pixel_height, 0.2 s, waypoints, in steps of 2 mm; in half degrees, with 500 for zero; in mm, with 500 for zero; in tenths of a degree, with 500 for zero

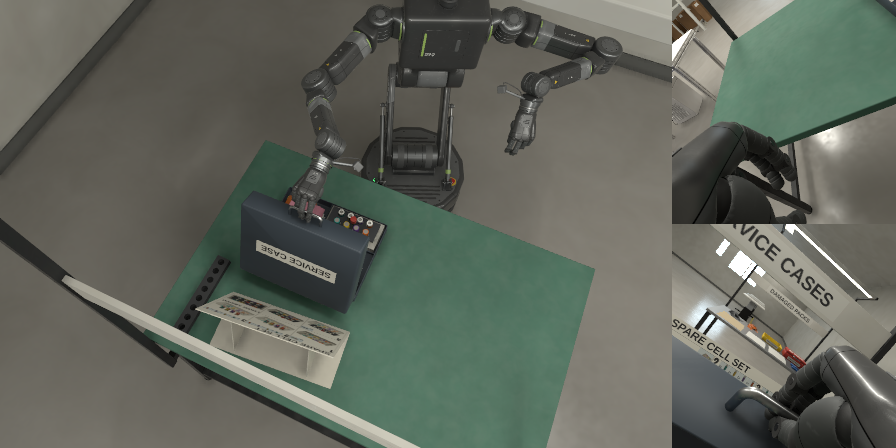R -101 1408 724, -25 80 -54, -33 -60 -73, 0, tips 15 43 123, 24 50 125, 5 47 124, -10 43 56, -22 42 51. L 582 1562 1077, -7 100 -1, 17 2 98, 27, tips 15 -26 124, 23 -67 125, 6 -68 125, -10 -41 66, -22 -39 59. Base. Camera 2564, -1 90 45, 100 1 0

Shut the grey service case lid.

R305217579500500500501t501514494i498493497m500495497r500500500l500500500 L509144501500500500500t500500500i500500500m500499500r500500500l500500500 B495502500
